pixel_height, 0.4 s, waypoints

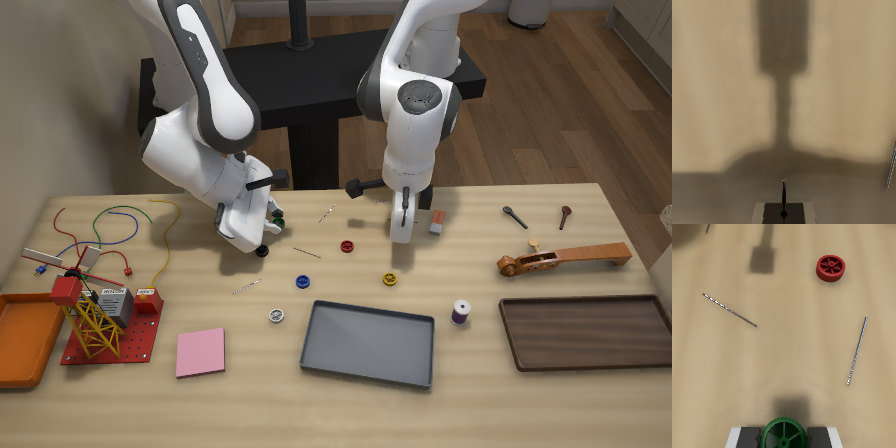R -123 707 634, 69 72 -1, -3 1 -100, 25. L 122 708 641, -2 100 0, 13 0 99, 1. Camera 738, 0 75 66, 100 1 0

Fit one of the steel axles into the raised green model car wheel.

R294190140494512456475 L374177161510503552499
